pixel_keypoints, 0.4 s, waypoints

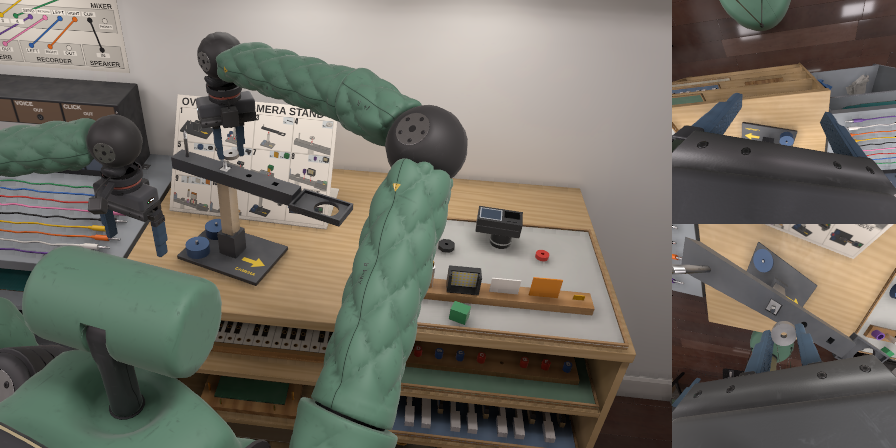R -222 -153 1328, -1 80 59, 94 -19 27, 32. L -374 29 1182, -2 81 59, -89 -28 36, 110. Base. Camera 966, 2 -81 -59

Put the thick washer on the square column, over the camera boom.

R383317507378397508398392506 L290441500 B500500500
